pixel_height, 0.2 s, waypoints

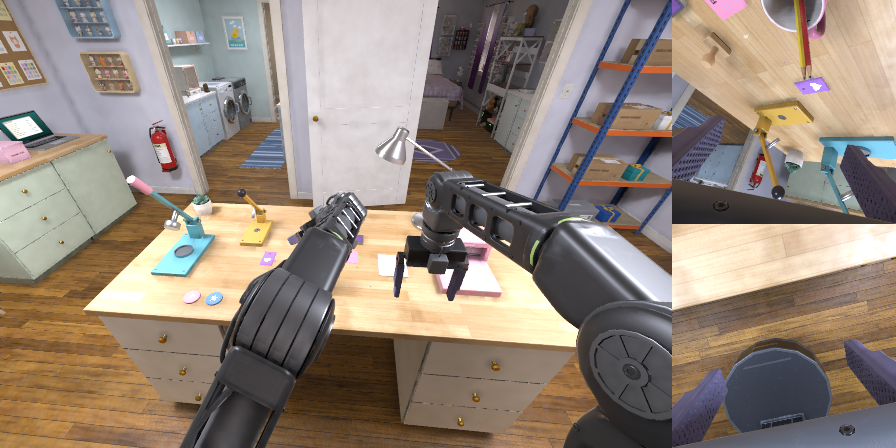R 201 490 433, 0 100 0, 100 0 -9, 110. L -85 495 678, -43 66 62, -76 11 -64, 110. Camera 758, 0 57 82, 100 0 0

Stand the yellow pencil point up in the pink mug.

done
